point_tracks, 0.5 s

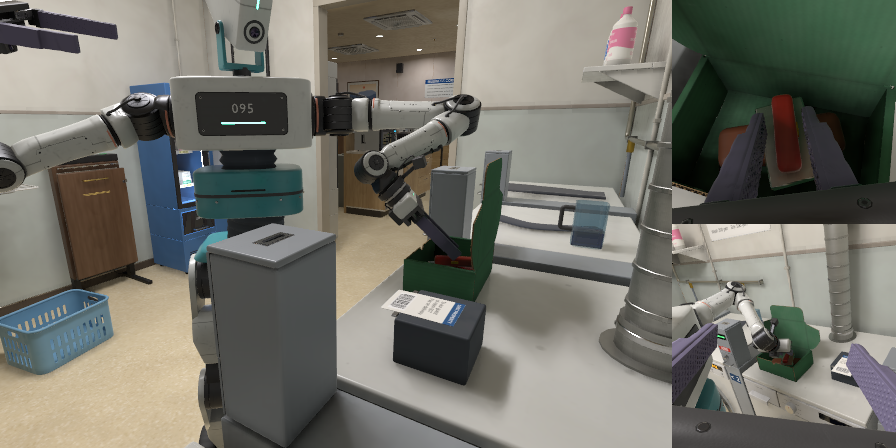R -391 -299 595, 98 10 17, 8 55 -83, 128. L 260 57 833, 71 70 6, -17 26 -95, 36. Base. Camera 1206, -1 -97 -26
0: (5.1, 21.2, 0.575)
1: (109.3, 29.6, 0.656)
2: (66.0, 42.5, 0.534)
10: (413.9, 210.9, 0.825)
11: (453.1, 252.7, 0.806)
12: (449.9, 244.6, 0.859)
base: (0.000, 0.000, 0.000)

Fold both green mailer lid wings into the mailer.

0: (5.1, 21.3, 0.575)
1: (109.2, 29.6, 0.656)
2: (66.0, 42.5, 0.534)
10: (405.3, 185.9, 0.765)
11: (445.1, 232.3, 0.728)
12: (448.4, 225.1, 0.778)
